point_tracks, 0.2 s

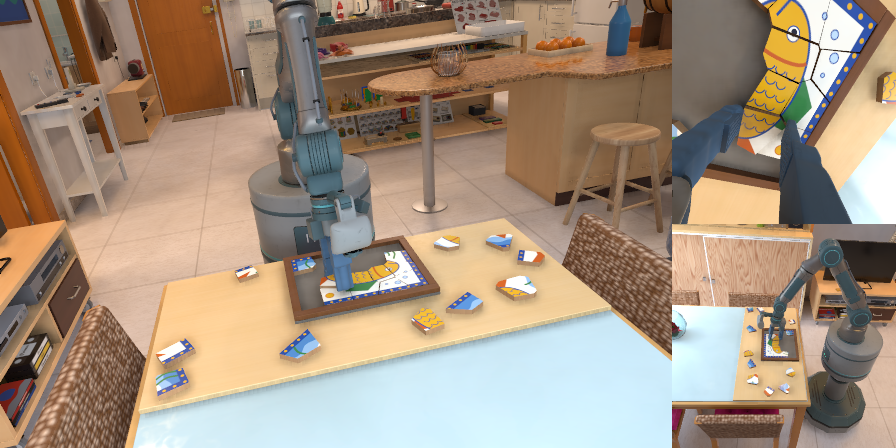R 14 111 931, 17 95 27, 32 20 -92, 50. Base. Camera 1295, -11 -89 -43
0: (331.3, 221.3, 0.899)
1: (336.5, 275.9, 0.964)
2: (349.0, 287.4, 0.899)
base: (0.000, 0.000, 0.000)

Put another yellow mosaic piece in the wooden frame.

0: (331.5, 221.7, 0.900)
1: (335.4, 275.1, 0.971)
2: (350.6, 289.1, 0.892)
